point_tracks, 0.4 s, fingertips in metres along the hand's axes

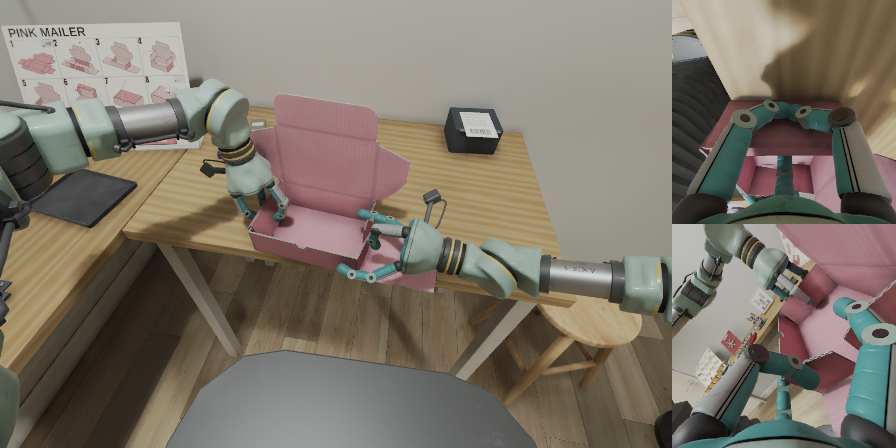R 33 13 585, -94 -24 26, 8 56 82, 93, tips 0 28 100, 61 30 147, -59 33 146. L -145 -18 694, 17 68 71, -23 -67 70, 10, tips 0 11 142, 6 4 144, -19 -9 145. Base. Head 8 48. Camera 1338, 0 -67 -75
0: (421.5, 248.2, 0.554)
1: (352.3, 211.6, 0.538)
2: (354.5, 246.6, 0.631)
3 thumb: (0.000, 0.028, 0.100)
4 index: (0.061, 0.030, 0.147)
5 middle: (-0.059, 0.033, 0.146)
10: (245.4, 168.6, 0.609)
11: (265.3, 209.7, 0.705)
12: (266.5, 219.1, 0.683)
13 thumb: (0.000, 0.011, 0.142)
14 index: (0.006, 0.004, 0.144)
15 middle: (-0.019, -0.009, 0.145)
base: (0.000, 0.000, 0.000)
head: (0.140, 0.839)

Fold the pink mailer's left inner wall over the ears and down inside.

0: (421.1, 247.9, 0.555)
1: (352.2, 209.5, 0.536)
2: (354.4, 247.7, 0.636)
3 thumb: (0.000, 0.027, 0.099)
4 index: (0.069, 0.046, 0.143)
5 middle: (-0.057, 0.033, 0.147)
10: (247.1, 173.6, 0.617)
11: (266.2, 213.5, 0.713)
12: (267.5, 224.0, 0.690)
13 thumb: (0.000, -0.004, 0.133)
14 index: (-0.024, 0.014, 0.120)
15 middle: (0.012, 0.007, 0.125)
